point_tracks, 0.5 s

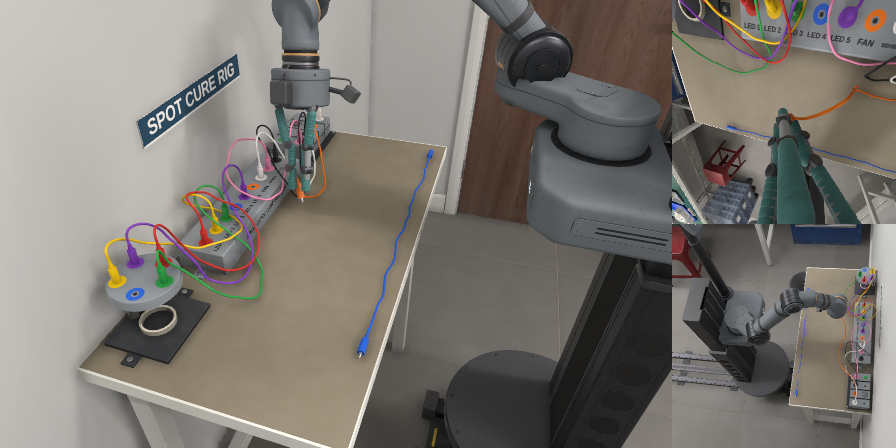R -63 -76 901, -2 94 33, -53 -29 80, 15. Base. Camera 632, -1 -80 -61
0: (300.0, 114.5, 0.862)
1: (305.1, 183.5, 0.887)
2: (295.9, 179.3, 0.915)
base: (0.000, 0.000, 0.000)

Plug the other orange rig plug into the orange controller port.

0: (270.5, 98.4, 0.909)
1: (265.2, 154.3, 0.984)
2: (257.0, 147.1, 0.994)
